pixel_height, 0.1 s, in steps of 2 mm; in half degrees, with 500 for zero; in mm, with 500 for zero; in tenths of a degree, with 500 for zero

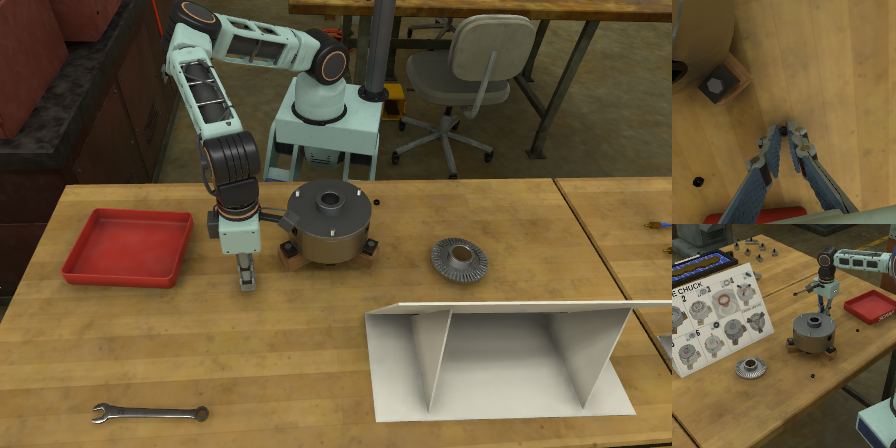R -126 692 508, -1 100 0, 14 0 -99, 12. Base. Camera 1583, 4 73 69, 100 -6 0

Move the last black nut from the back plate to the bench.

R247277444501500500495
